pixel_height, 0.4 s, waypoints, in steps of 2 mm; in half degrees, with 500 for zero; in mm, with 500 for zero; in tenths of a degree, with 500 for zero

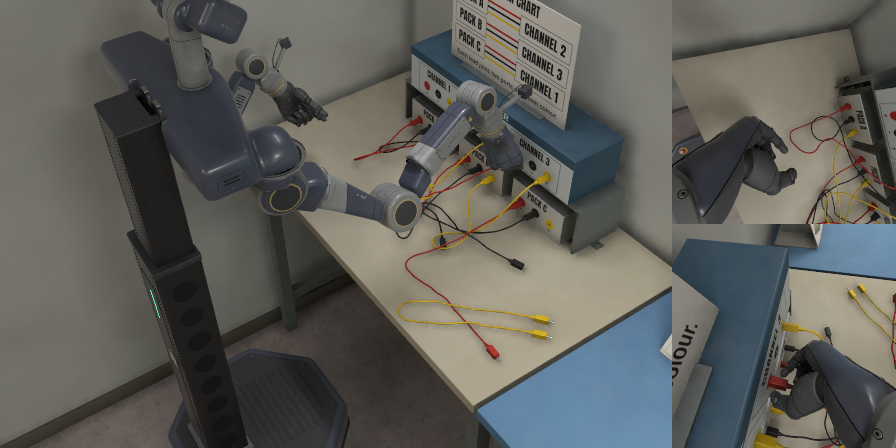R 343 1234 1509, 23 73 64, 37 54 -75, 14, tips 16 27 124, 15 68 125, 7 44 69, -10 41 62, -22 40 56. L -115 1236 1717, 83 44 -35, 15 -78 -60, 13, tips 15 -27 124, 15 -67 125, 7 -44 74, -10 -40 66, -21 -39 60. Base. Camera 2266, -4 69 72, 100 6 0

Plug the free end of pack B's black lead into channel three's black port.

R511154519500501500501t499499500i500499500m499500503r500500504l500500502 L321115515500500500501t500500500i500499501m500500500r500500500l500500500 B500500500
